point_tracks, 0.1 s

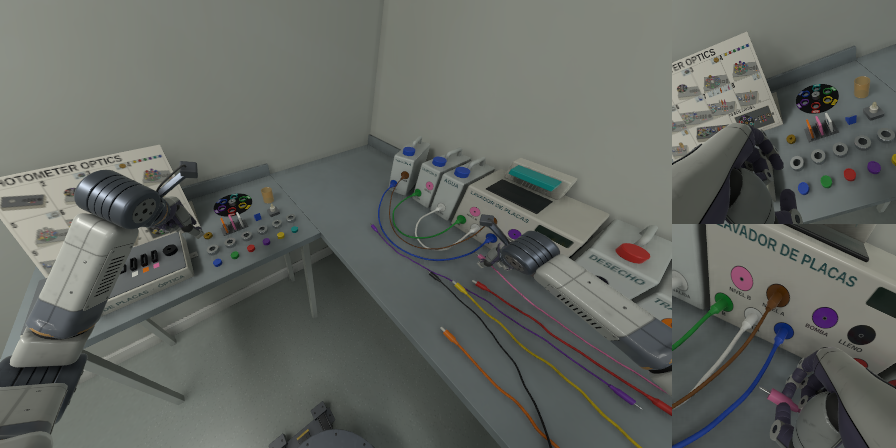R 444 116 677, -19 55 82, 82 -37 43, 0, tips 19 38 105, 18 59 108, 7 44 64, -10 42 57, -22 41 51. L -340 12 553, 22 57 79, 67 50 -54, 13, tips 17 -27 106, 17 -67 108, 7 -43 74, -10 -40 66, -22 -39 60. Base. Head 0 43. Camera 581, 0 -73 -68
0: (515.3, 242.7, 0.579)
1: (480.0, 263.0, 0.673)
2: (483.5, 260.1, 0.681)
3: (0.019, 0.038, 0.105)
4: (0.018, 0.059, 0.108)
5: (0.007, 0.044, 0.064)
6: (-0.010, 0.042, 0.057)
7: (-0.022, 0.041, 0.051)
10: (155.6, 195.6, 0.458)
11: (199.4, 231.3, 0.544)
12: (195.0, 224.6, 0.562)
13: (0.017, -0.027, 0.106)
14: (0.017, -0.067, 0.108)
15: (0.007, -0.043, 0.074)
16: (-0.010, -0.040, 0.066)
17: (-0.022, -0.039, 0.060)
base: (0.000, 0.000, 0.000)
head: (0.000, 0.750)

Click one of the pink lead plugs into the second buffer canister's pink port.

0: (524.3, 234.0, 0.557)
1: (485.3, 256.2, 0.649)
2: (489.4, 254.2, 0.657)
3: (0.023, 0.064, 0.084)
4: (0.025, 0.030, 0.084)
5: (0.007, 0.044, 0.063)
6: (-0.011, 0.042, 0.056)
7: (-0.021, 0.041, 0.051)
10: (155.8, 195.7, 0.458)
11: (199.6, 231.5, 0.544)
12: (195.1, 224.6, 0.562)
14: (0.018, -0.067, 0.107)
15: (0.007, -0.044, 0.074)
17: (-0.021, -0.039, 0.060)
